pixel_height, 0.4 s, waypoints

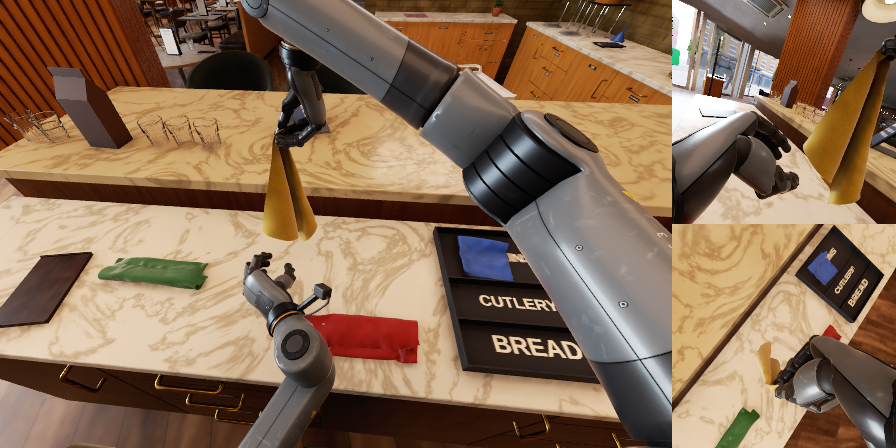R -102 250 489, -70 71 8, 71 70 -8, 0, tips 16 42 124, 24 50 125, 6 47 124, -13 48 121. L -127 476 341, 7 47 88, 94 26 -22, 30, tips 17 -24 124, 26 -70 125, 6 -70 125, -15 -70 121. Base. Head 6 46. Camera 644, 0 72 70, 100 0 0

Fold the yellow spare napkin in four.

R284132394500500500501t505531485i498481491m500492496r500500500 L275264168500504500493t500493499i500502500m500502500r500502500 B500500500 E499500
